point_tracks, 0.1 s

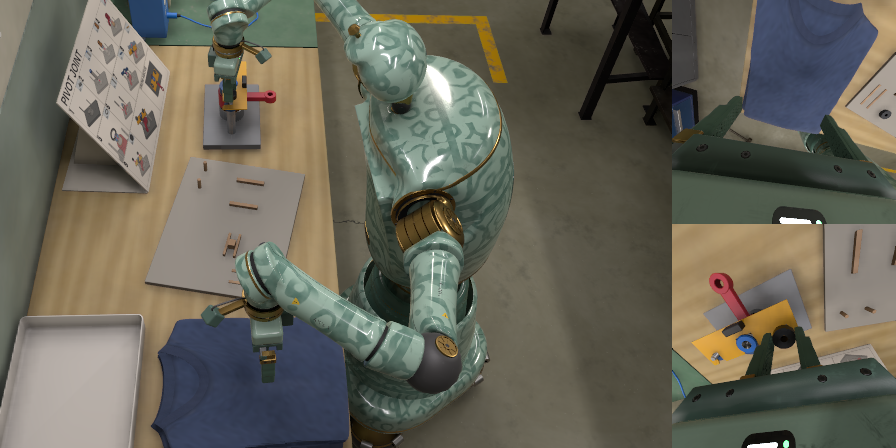R -247 -310 1806, -8 62 78, -10 77 -63, 30. L -120 203 1301, -7 63 77, -15 -77 62, 110. Base. Camera 2164, 7 -63 -77
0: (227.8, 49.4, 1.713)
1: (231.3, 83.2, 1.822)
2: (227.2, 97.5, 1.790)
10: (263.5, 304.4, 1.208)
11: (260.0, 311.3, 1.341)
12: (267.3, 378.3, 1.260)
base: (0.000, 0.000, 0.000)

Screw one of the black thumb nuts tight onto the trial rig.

0: (227.7, 51.4, 1.717)
1: (229.9, 89.3, 1.817)
2: (228.3, 95.0, 1.804)
10: (263.5, 304.5, 1.208)
11: (260.0, 311.4, 1.341)
12: (267.3, 378.4, 1.260)
